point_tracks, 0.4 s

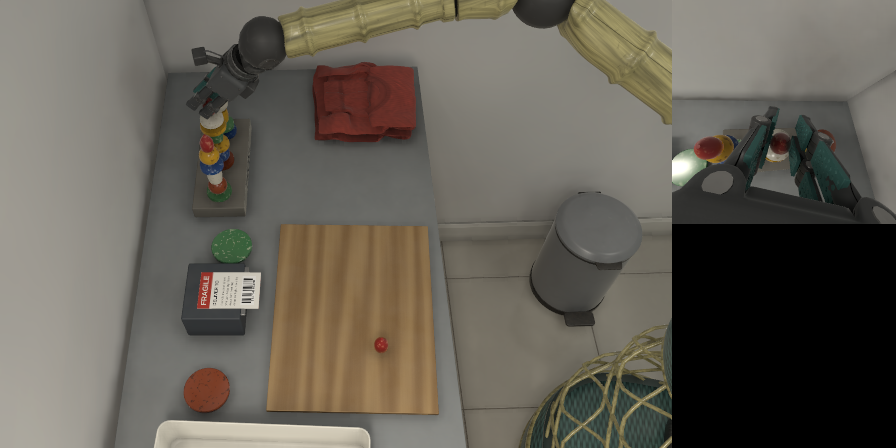R -258 -243 1361, -58 29 76, 28 -81 52, 25. Base. Camera 1234, -1 -55 -84
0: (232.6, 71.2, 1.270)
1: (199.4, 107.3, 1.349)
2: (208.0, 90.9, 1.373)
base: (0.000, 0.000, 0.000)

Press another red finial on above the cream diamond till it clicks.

0: (232.9, 78.0, 1.286)
1: (200.9, 111.8, 1.367)
2: (207.8, 98.5, 1.386)
